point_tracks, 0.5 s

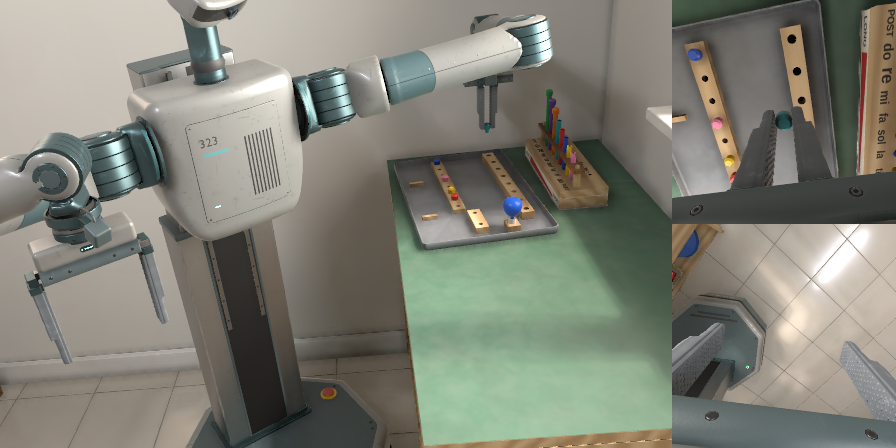R -316 154 940, 11 87 48, -84 34 -42, 128. L 418 -278 1826, 11 87 48, 99 -11 -3, 18. Base. Camera 833, -12 -87 -48
0: (89.1, 260.2, 0.882)
1: (163.1, 310.9, 0.970)
2: (60.8, 353.0, 0.909)
10: (486.0, 80.4, 1.768)
11: (492.7, 121.9, 1.825)
12: (479.2, 123.4, 1.826)
base: (0.000, 0.000, 0.000)

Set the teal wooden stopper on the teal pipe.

0: (89.0, 260.4, 0.882)
1: (163.0, 311.1, 0.970)
2: (60.7, 353.2, 0.909)
10: (533.9, 57.0, 1.704)
11: (536.2, 101.1, 1.760)
12: (528.7, 101.9, 1.761)
